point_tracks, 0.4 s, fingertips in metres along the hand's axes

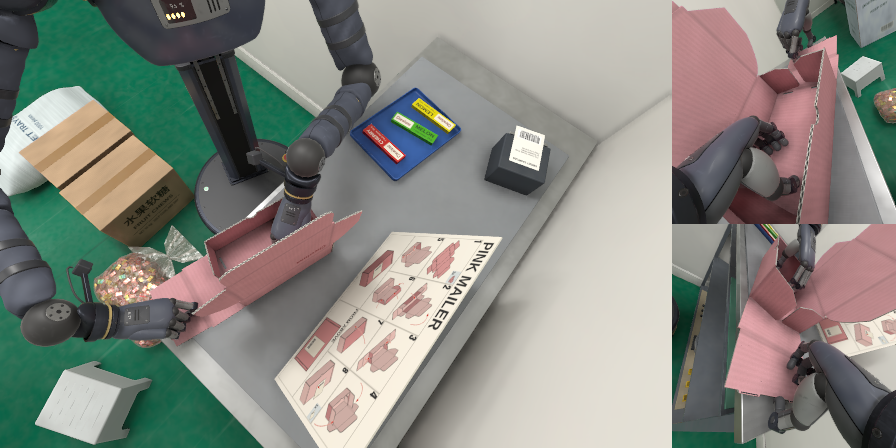R -342 207 713, 9 46 88, 96 -27 4, 28, tips 16 16 107, 17 75 107, 6 44 74, -10 40 66, -22 39 60. L -116 30 772, -6 35 94, 30 -89 35, 48, tips 14 -15 124, 21 -78 125, 4 -78 125, -13 -78 121, -28 -80 109. Camera 1617, 7 -34 -94
0: (143.4, 305.2, 0.607)
1: (166.0, 321.9, 0.712)
2: (187.9, 315.6, 0.714)
3 thumb: (0.016, 0.016, 0.107)
4 index: (0.017, 0.075, 0.107)
5 middle: (0.006, 0.044, 0.074)
6 ring: (-0.010, 0.040, 0.066)
7 little: (-0.022, 0.039, 0.060)
10: (281.0, 217.1, 0.660)
11: (290.6, 223.0, 0.784)
12: (280.4, 249.0, 0.760)
13 thumb: (0.014, -0.015, 0.124)
14 index: (0.021, -0.078, 0.125)
15 middle: (0.004, -0.078, 0.125)
16 ring: (-0.013, -0.078, 0.121)
17 little: (-0.028, -0.080, 0.109)

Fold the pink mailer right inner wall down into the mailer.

0: (143.1, 305.5, 0.603)
1: (167.6, 321.3, 0.709)
2: (189.6, 314.8, 0.710)
4 index: (0.015, 0.078, 0.108)
6 ring: (-0.010, 0.041, 0.066)
7 little: (-0.021, 0.039, 0.060)
10: (282.3, 219.6, 0.674)
11: (290.4, 227.6, 0.796)
12: (282.6, 247.3, 0.778)
13 thumb: (0.016, -0.020, 0.125)
14 index: (0.021, -0.080, 0.125)
15 middle: (0.003, -0.078, 0.125)
17 little: (-0.027, -0.080, 0.109)
